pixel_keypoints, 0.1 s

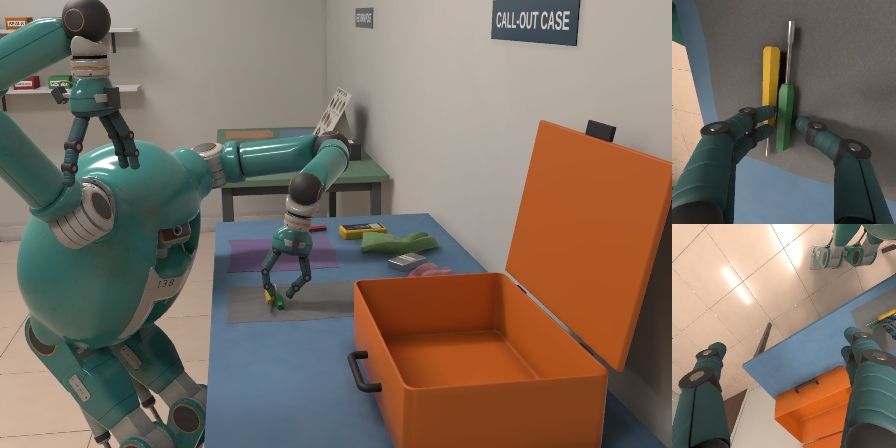R -385 -91 1214, 1 96 27, 38 -25 89, 126, tips 0 -75 146, 12 74 147, -12 74 147. L -122 146 1651, -25 94 22, 95 19 23, 24, tips 0 22 146, 12 -19 147, -12 -19 146. Base. Camera 1419, -1 -96 -27

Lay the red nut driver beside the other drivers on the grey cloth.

L457521500456600501433592499t500504500i500494500m500494501 B500500500
